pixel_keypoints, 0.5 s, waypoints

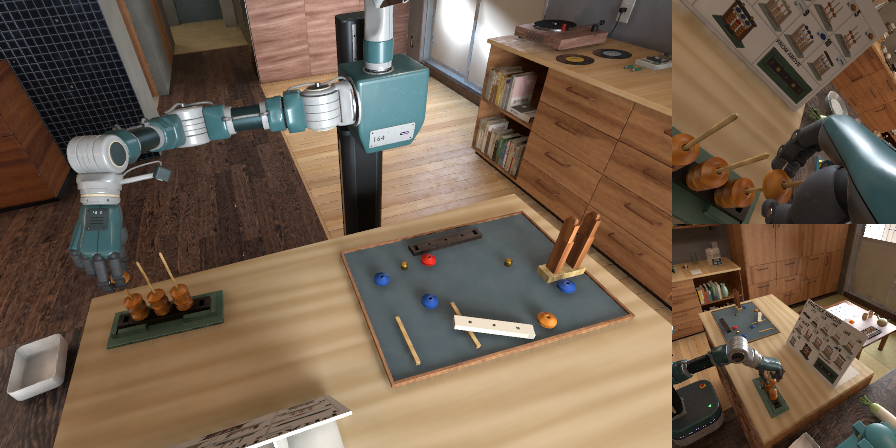R -404 96 699, -13 80 59, 23 60 -76, 28, tips 15 25 125, 23 67 126, 7 68 126, -10 41 64, -22 39 58. Base. Camera 1444, -6 -77 -64

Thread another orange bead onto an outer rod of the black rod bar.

R271505508288568504283592511t500502499i500500500m500498499r500500500l501501500 B500500500
